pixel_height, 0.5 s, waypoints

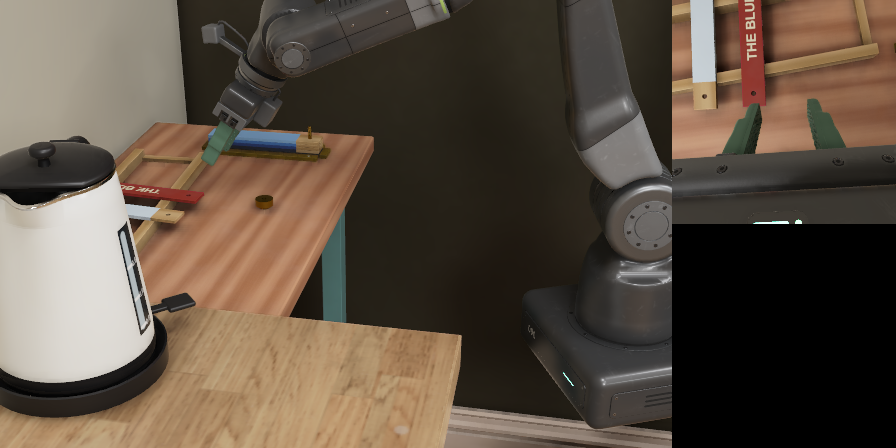R -178 538 1360, -50 85 15, 28 -1 96, 46. Camera 620, -1 44 90, 100 2 0

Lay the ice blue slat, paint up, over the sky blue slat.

R169185061499502500500
